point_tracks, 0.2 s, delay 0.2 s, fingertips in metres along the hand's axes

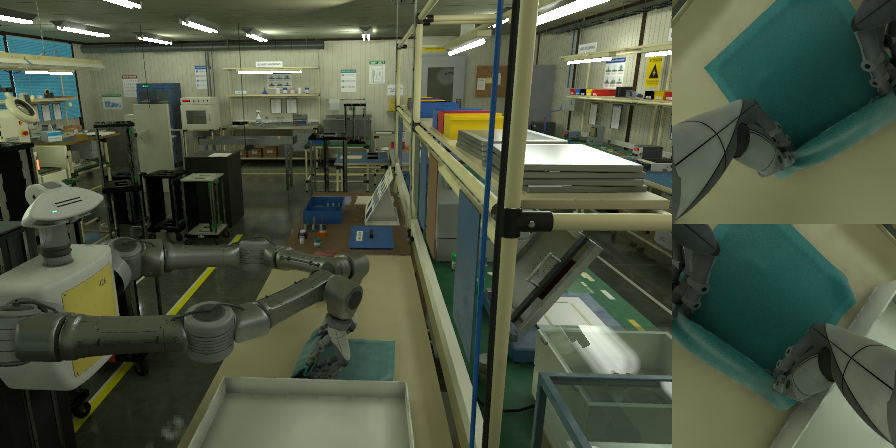R -58 376 1333, -74 62 26, 66 74 13, 2, tips 16 38 135, 25 54 136, 7 58 135, -11 56 132. L -36 330 1501, -75 61 27, -65 -75 -13, 0, tips 17 -40 134, 24 -56 136, 5 -56 135, -11 -56 132. Base. Camera 1560, -1 -96 -27
0: (347.2, 340.1, 1.301)
1: (310.5, 362.4, 1.331)
2: (316.0, 368.2, 1.334)
3 thumb: (0.016, 0.038, 0.135)
4 index: (0.025, 0.054, 0.136)
5 middle: (0.007, 0.058, 0.135)
6 ring: (-0.011, 0.056, 0.132)
10: (353.6, 311.2, 1.469)
11: (320.8, 331.4, 1.500)
12: (325.2, 336.2, 1.502)
13 thumb: (0.017, -0.040, 0.134)
14 index: (0.024, -0.056, 0.136)
15 middle: (0.005, -0.056, 0.135)
16 ring: (-0.011, -0.056, 0.132)
base: (0.000, 0.000, 0.000)

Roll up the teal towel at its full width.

0: (345.1, 330.0, 1.294)
1: (304.4, 350.4, 1.323)
2: (324.4, 367.7, 1.330)
3 thumb: (0.013, 0.017, 0.134)
4 index: (0.025, 0.083, 0.135)
5 middle: (0.006, 0.083, 0.135)
6 ring: (-0.011, 0.082, 0.132)
10: (351.8, 302.0, 1.462)
11: (315.6, 320.3, 1.492)
12: (333.0, 335.8, 1.499)
13 thumb: (0.013, -0.017, 0.134)
14 index: (0.024, -0.084, 0.135)
15 middle: (0.006, -0.083, 0.135)
16 ring: (-0.011, -0.082, 0.132)
